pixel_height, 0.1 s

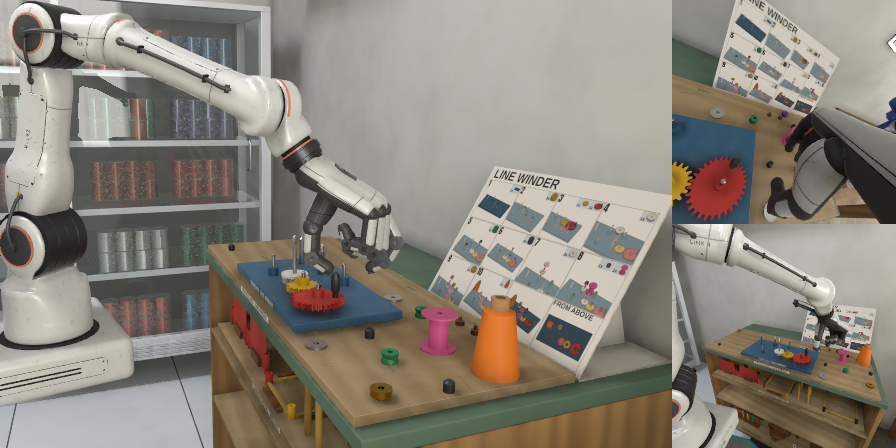R 29 268 930, -2 100 1, 100 2 -6, 31, tips 22 28 162, 23 99 158, 9 62 105, -14 58 94, -30 56 85. Base. Camera 389, 0 20 98, 100 -2 0

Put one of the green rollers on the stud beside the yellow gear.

R367289107498513499493t501507493i500498499m500501501r500500500l500500500 B500500500
